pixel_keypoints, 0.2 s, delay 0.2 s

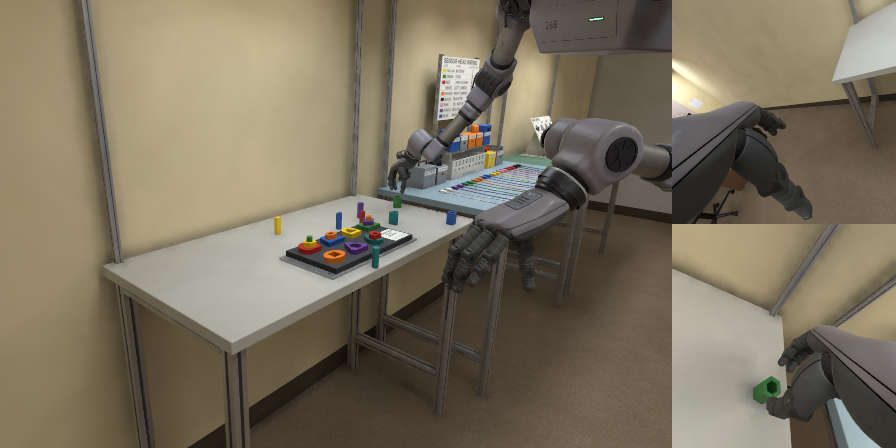R 241 -139 1803, -2 95 30, -43 -28 86, 47, tips 15 16 124, 23 78 126, 5 78 125, -11 40 66, -27 38 59. L 214 78 642, -13 96 24, 98 9 16, 96, tips 15 12 123, 26 -105 124, 5 -106 125, -16 -106 122, -40 -102 103. Base. Camera 1340, 2 -95 -31

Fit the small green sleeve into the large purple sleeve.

R562404501566452499555446504t500500500i501500500m500501500r500500500l500500499 L671457500
